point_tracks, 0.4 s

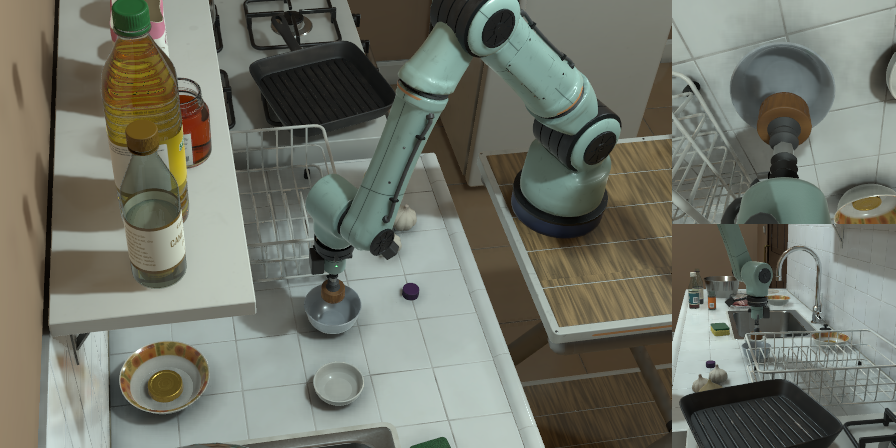R -5 110 1744, -3 71 70, 17 70 -70, 0. Camera 2257, 3 -71 -70
0: (334.2, 238.0, 1.659)
1: (331.1, 282.3, 1.751)
2: (333.0, 290.9, 1.737)

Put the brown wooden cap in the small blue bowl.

0: (333.8, 248.0, 1.676)
1: (330.7, 291.4, 1.768)
2: (332.7, 300.0, 1.754)
